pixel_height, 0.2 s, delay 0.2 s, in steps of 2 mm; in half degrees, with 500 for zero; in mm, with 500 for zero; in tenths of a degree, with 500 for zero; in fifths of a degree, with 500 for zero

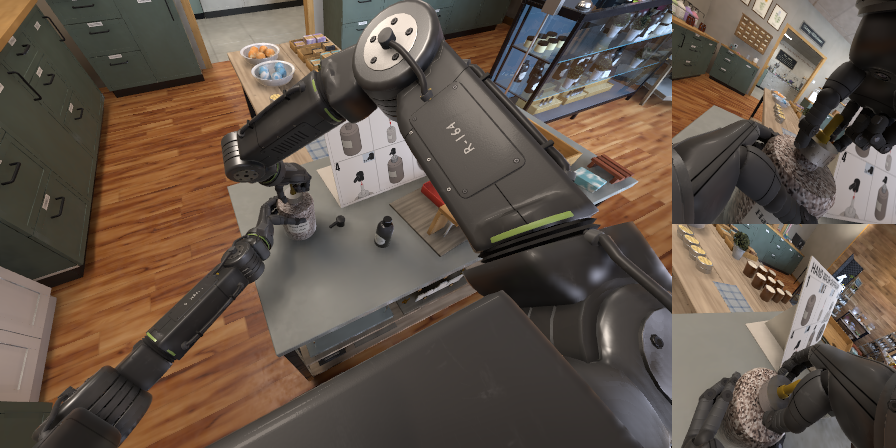R -105 473 436, -1 100 0, 69 0 73, 44, tips 12 11 104, 20 67 105, 6 67 105, -8 34 55, -18 33 50. L -115 523 432, 77 26 58, 60 0 -80, 81, tips 13 14 101, 18 -89 104, 4 -87 106, -10 -86 103, -23 -83 88. Base. Head -25 54. Camera 1481, 0 81 59, 100 0 0

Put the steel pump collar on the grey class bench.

R292192505500512500476t504538487i498481496m499482494r500500497l501500498 L291206479500500500494t498490502i500512503m500505501r501502501l500498499 B500500500
